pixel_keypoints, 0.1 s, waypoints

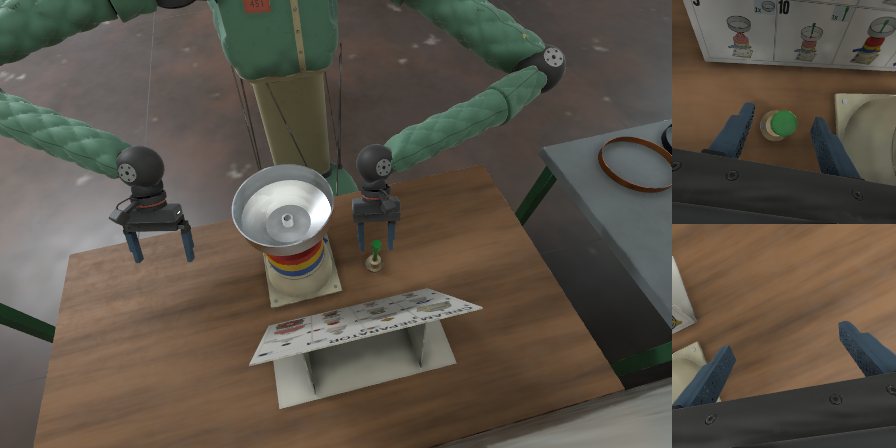R -393 74 820, 4 91 41, -100 2 4, 110. L 101 53 901, 5 92 39, -100 5 1, 60. Camera 895, -4 -54 -84

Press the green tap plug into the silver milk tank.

R315474499356546500301547500 L539463500523531500555529500
